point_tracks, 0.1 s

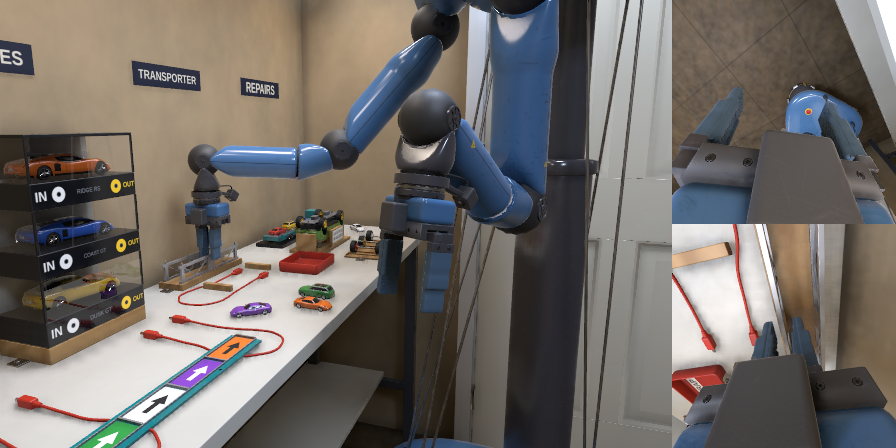R -304 71 1247, 1 98 19, -93 -6 35, 22. L 93 89 664, -11 99 6, -41 -10 91, 94. Base. Camera 356, -1 -98 -19
0: (206.0, 203.0, 1.225)
1: (216.3, 252.9, 1.240)
2: (201.6, 251.6, 1.255)
10: (418.1, 199.2, 0.658)
11: (385.0, 283.1, 0.716)
12: (432.8, 302.5, 0.613)
base: (0.000, 0.000, 0.000)

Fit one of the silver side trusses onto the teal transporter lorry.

0: (206.0, 203.2, 1.225)
1: (212.4, 252.7, 1.244)
2: (205.3, 252.0, 1.251)
10: (418.1, 199.4, 0.657)
11: (385.0, 283.2, 0.716)
12: (432.8, 302.7, 0.613)
